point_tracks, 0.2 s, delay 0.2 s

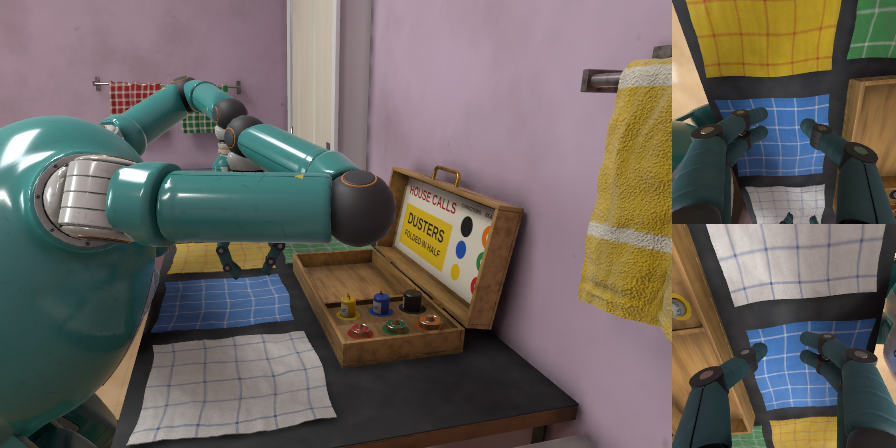R -154 80 846, -2 97 26, -98 3 -18, 36, tips 0 -27 145, 12 25 146, -12 25 146. L -237 -13 1081, -3 97 25, 99 -1 12, 36, tips 0 27 146, 12 -26 147, -12 -26 147. Base. Camera 413, 2 -97 -25
0: (248.0, 202.2, 0.815)
1: (265.5, 266.1, 0.851)
2: (234.4, 267.5, 0.841)
3: (0.000, -0.027, 0.145)
4: (0.012, 0.025, 0.146)
5: (-0.012, 0.025, 0.146)
10: (231.5, 165.7, 1.051)
11: (245.3, 217.2, 1.085)
12: (220.8, 217.3, 1.078)
13: (0.000, 0.027, 0.146)
14: (0.012, -0.026, 0.147)
15: (-0.012, -0.026, 0.147)
base: (0.000, 0.000, 0.000)

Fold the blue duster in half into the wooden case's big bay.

0: (233.7, 209.2, 0.834)
1: (251.5, 271.1, 0.871)
2: (220.8, 273.4, 0.858)
3: (0.000, -0.028, 0.145)
4: (0.012, 0.026, 0.146)
10: (225.0, 184.7, 1.038)
11: (239.4, 235.9, 1.074)
12: (214.2, 237.0, 1.061)
13: (0.000, 0.028, 0.146)
14: (0.012, -0.026, 0.146)
15: (-0.012, -0.026, 0.146)
base: (0.000, 0.000, 0.001)
